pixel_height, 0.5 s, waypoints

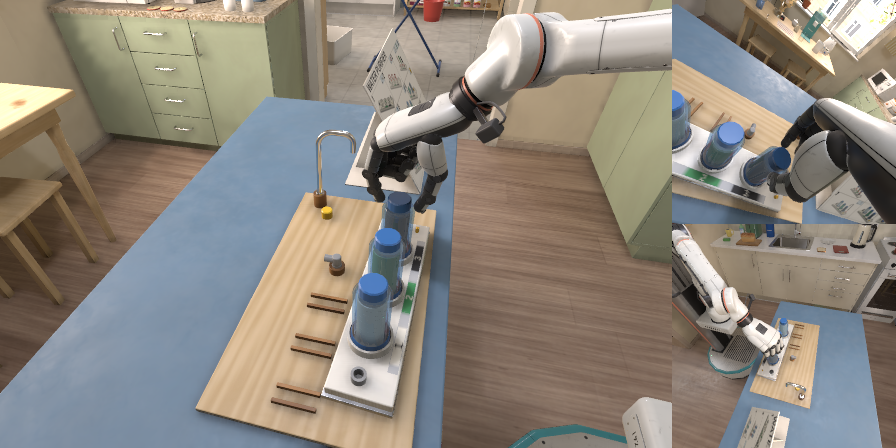R 103 431 553, 0 100 1, -92 0 40, 31, tips 21 30 176, 22 103 178, 9 62 105, -14 57 94, -30 55 85. Base. Camera 606, -1 66 75, 100 2 0

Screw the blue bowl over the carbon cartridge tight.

R398197175499426500499t500500500i500500500m500500500r500500500l500500500
